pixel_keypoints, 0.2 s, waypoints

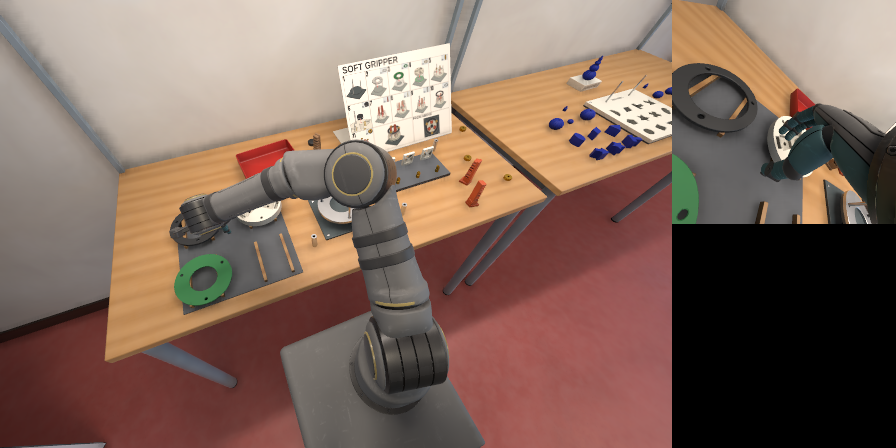R -282 -9 732, -2 51 86, -18 -85 50, 47, tips 12 9 105, 17 69 106, 3 69 106. Base. Camera 663, 0 -59 -80

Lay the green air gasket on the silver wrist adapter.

R349497459370553462367515467t500500500i500500500m500500500 B500501500
